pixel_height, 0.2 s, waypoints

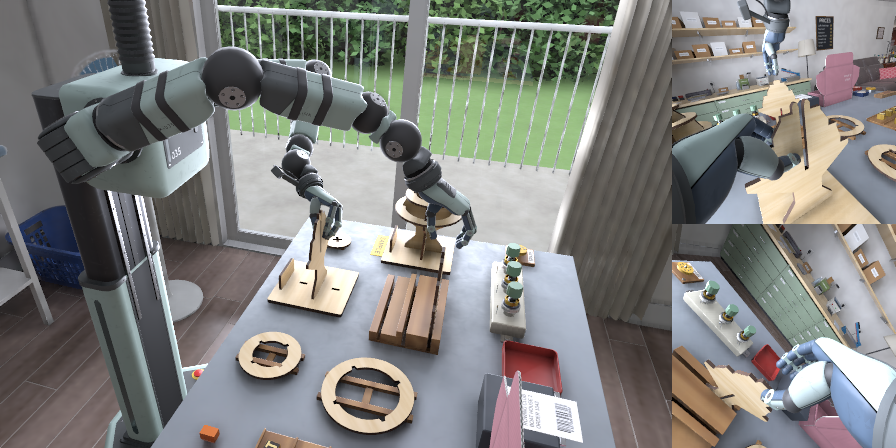R 209 471 755, 0 100 -1, 96 -1 -27, 34, tips 13 16 105, 17 62 105, 4 63 106, -11 63 102. L -21 567 913, -9 69 -71, -92 23 33, 0, tips 14 -32 103, 19 -46 107, 4 -44 104, -10 -41 102. Base. Camera 710, 1 51 86, 100 -1 0

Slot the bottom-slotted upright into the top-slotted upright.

R445244218502500501489t500505500i500497501m500494500r500496500 L322234137501500500499t497484493i499510497m501503498r500503499
